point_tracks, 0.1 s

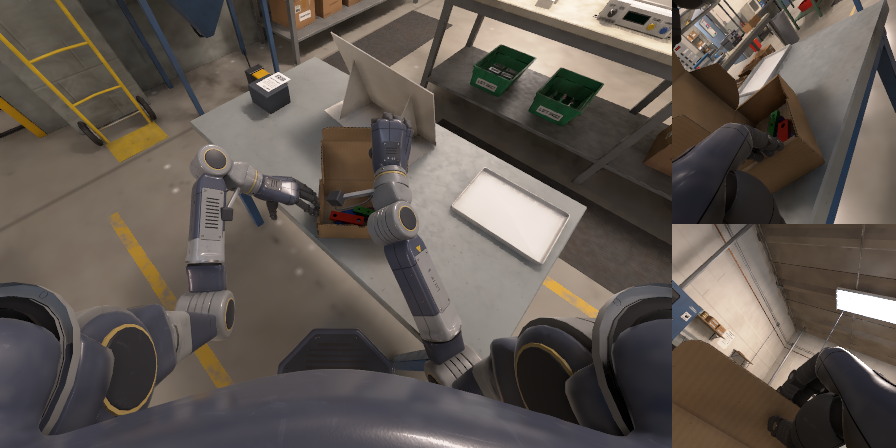R 91 -206 551, 3 -53 85, 1 -85 -53, 1, tips 15 35 123, 21 51 124, 3 50 124, -13 51 122, -28 60 109. L -111 -26 673, 18 47 87, -98 12 13, 96, tips 15 12 123, 21 -104 125, 4 -106 125, -12 -106 121, -28 -105 102. Base. Head 0 60. Camera 1455, 0 -50 -87
0: (383.7, 143.9, 0.449)
1: (375.8, 134.6, 0.557)
2: (376.7, 124.9, 0.546)
3: (0.015, 0.035, 0.123)
4: (0.021, 0.051, 0.124)
5: (0.003, 0.050, 0.124)
6: (-0.013, 0.051, 0.122)
7: (-0.028, 0.060, 0.109)
10: (277.1, 186.8, 0.569)
11: (273.4, 216.0, 0.681)
12: (314.8, 210.4, 0.666)
13: (0.015, 0.012, 0.123)
14: (0.021, -0.104, 0.125)
15: (0.004, -0.106, 0.125)
16: (-0.012, -0.106, 0.121)
17: (-0.028, -0.105, 0.102)
base: (0.000, 0.000, 0.000)
head: (0.001, 1.052)

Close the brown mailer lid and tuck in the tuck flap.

0: (382.9, 159.0, 0.460)
1: (375.9, 139.9, 0.559)
2: (376.9, 130.9, 0.547)
3: (0.018, 0.061, 0.112)
4: (0.020, 0.040, 0.119)
5: (0.004, 0.045, 0.121)
6: (-0.012, 0.045, 0.120)
7: (-0.027, 0.058, 0.109)
10: (279.3, 188.5, 0.576)
11: (274.9, 217.3, 0.685)
12: (313.4, 212.8, 0.675)
14: (0.021, -0.106, 0.124)
15: (0.005, -0.096, 0.126)
16: (-0.012, -0.107, 0.121)
